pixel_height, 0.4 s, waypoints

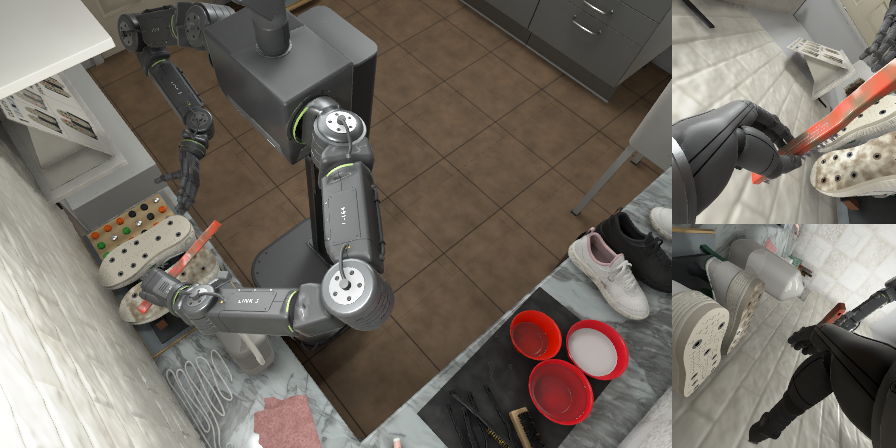R -412 993 635, -75 24 -62, 64 0 -77, 81, tips 13 -19 99, 18 97 99, 4 98 100, -10 98 98, -23 94 81. L -364 933 372, -37 91 21, 79 42 -44, 14, tips 15 -26 105, 20 -51 105, 6 -52 105, -9 -36 47, -18 -35 43. Base. Camera 1271, 0 87 49, 100 0 0

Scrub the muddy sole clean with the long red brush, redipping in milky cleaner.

R210216219487501516500r500500500l500501500 L158285333498503497486t501476491i498513495m499510495r500501500l500500500 B500500500
